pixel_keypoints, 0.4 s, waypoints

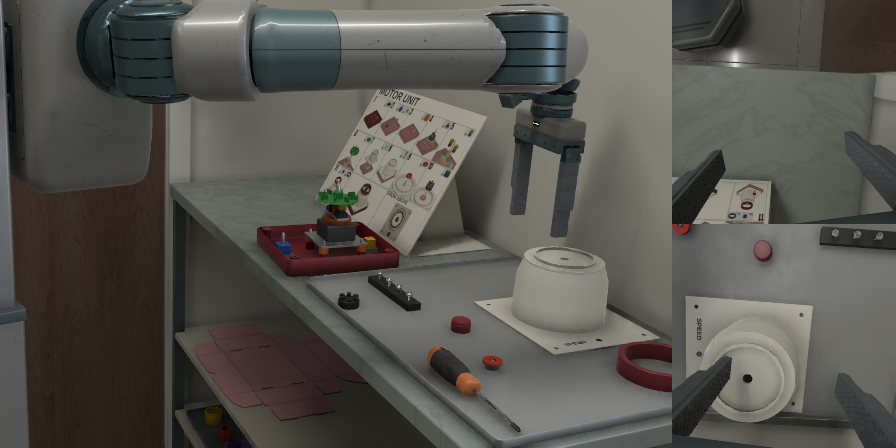R 320 -10 1487, -6 96 29, -34 -29 89, 111. L -204 -300 1989, -5 96 28, -59 -26 76, 128. Base. Camera 554, 5 -96 -28

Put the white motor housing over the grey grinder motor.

R739401483756532483704496482 L405202500386281500422295500 B500500500
